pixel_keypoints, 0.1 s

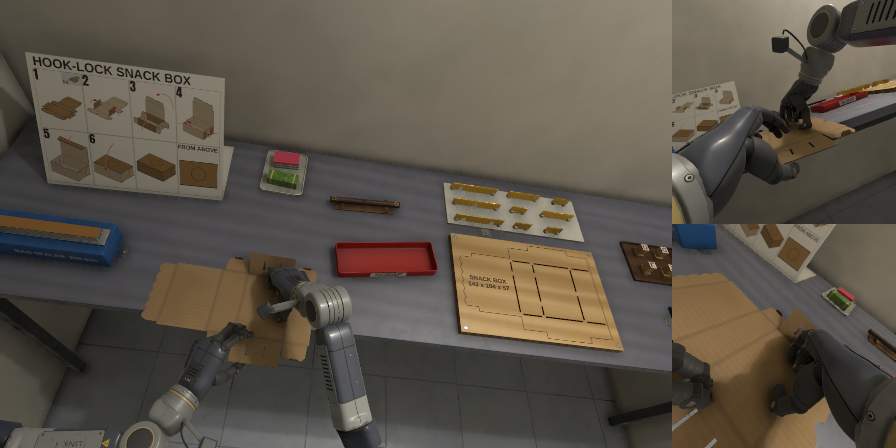R -142 174 939, -37 57 73, -32 -82 47, 29, tips 16 16 107, 16 77 107, 6 44 74, -10 40 66, -21 39 59. L -193 258 856, 46 -4 89, -17 98 14, 50, tips 15 -14 124, 24 -79 125, 6 -79 125, -10 -40 66, -21 -39 60. Base. Camera 884, 15 -56 -82

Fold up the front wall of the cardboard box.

R452578507440631505434598508t499498501i500500500m500500501r500500500l501500500 L363696491405701486410656497t500499500i500500500m500500500r500500500l499500500
